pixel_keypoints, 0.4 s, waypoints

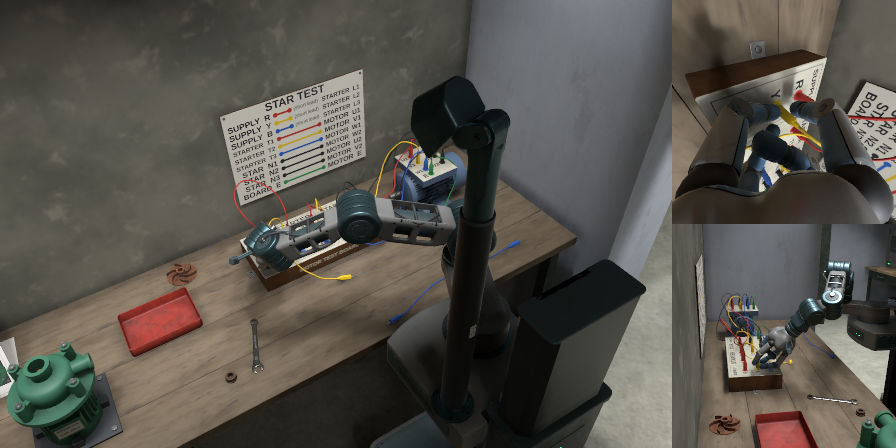R -190 69 1665, -4 11 99, 31 -94 12, 0, tips 0 -20 157, 24 0 161, 0 -24 98, -21 0 158. Base. Camera 2006, -7 -74 -67

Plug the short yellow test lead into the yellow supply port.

R422513500431535496432525498t500500500i504500499m500500500r500500500 B500500500
